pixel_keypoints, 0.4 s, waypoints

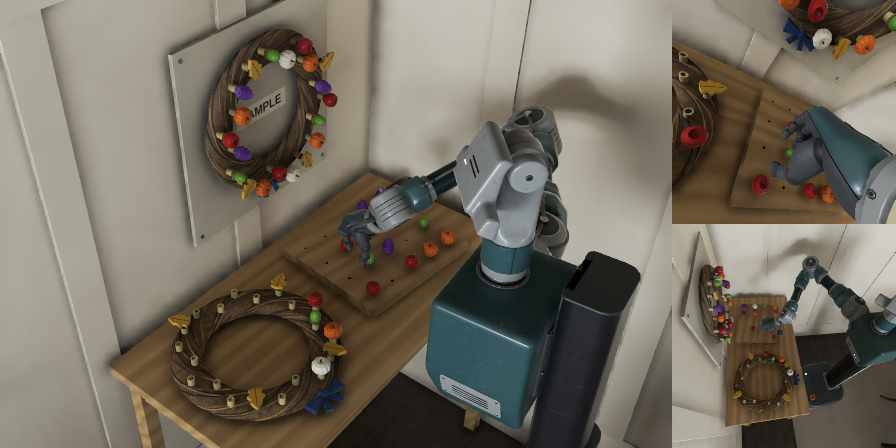R 44 65 1827, -2 77 64, -51 -55 66, 25, tips 15 19 124, 15 75 126, 7 44 74, -10 40 66, -21 39 59. Base. Camera 1317, 0 -78 -62

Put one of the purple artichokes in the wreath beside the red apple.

R553444559556513556543495557t500500500i500500499m500500501r500500501l500500500 B500500500
